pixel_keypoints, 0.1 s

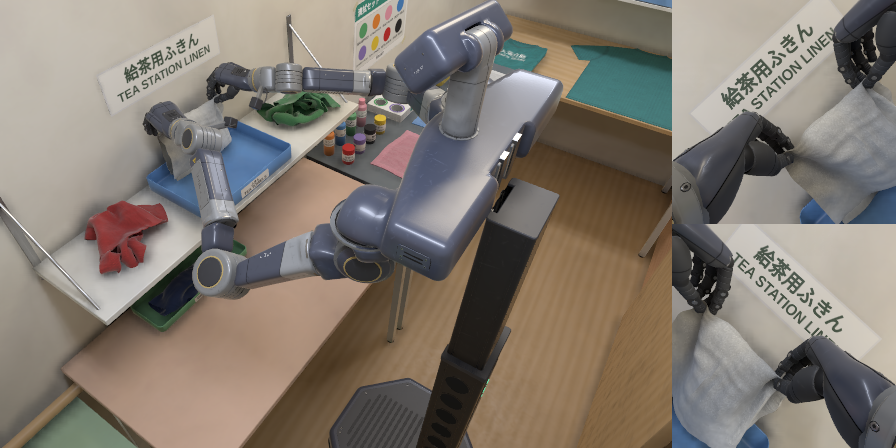R -325 -341 1391, -57 35 74, -75 -58 -31, 0, tips 16 39 125, 22 54 125, 3 52 126, -12 47 122, -28 49 109. L -423 -235 1289, -46 23 86, 47 88 1, 0, tips 16 -42 125, 24 -56 126, 4 -55 126, -13 -48 122, -28 -49 109. Base. Camera 1279, 0 -69 -72

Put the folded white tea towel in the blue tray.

R401279509383317507377310507t503529486i498486493m501490495r500500500l500500500 L343337510333367509330357508t503471486i496518492m500510495r500500500l500500500 B500500500
